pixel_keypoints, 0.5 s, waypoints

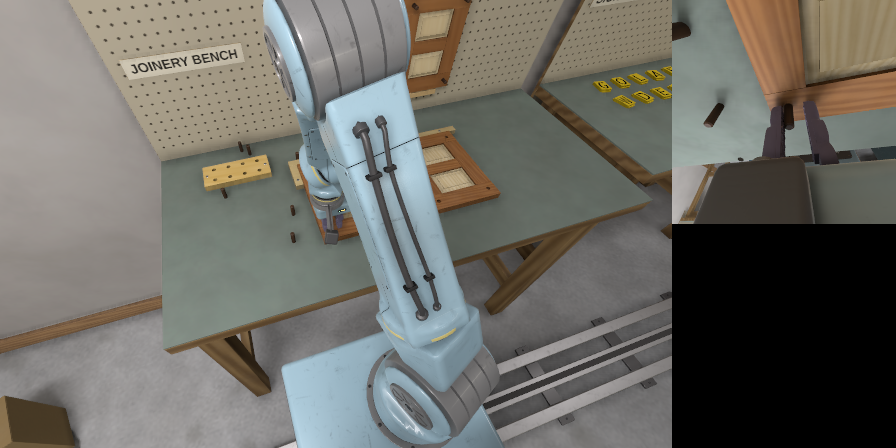R -18 3 740, 0 60 80, 95 -25 19, 20. Base. Camera 634, 0 -59 -80

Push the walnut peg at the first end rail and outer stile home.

R490434469 B500500500
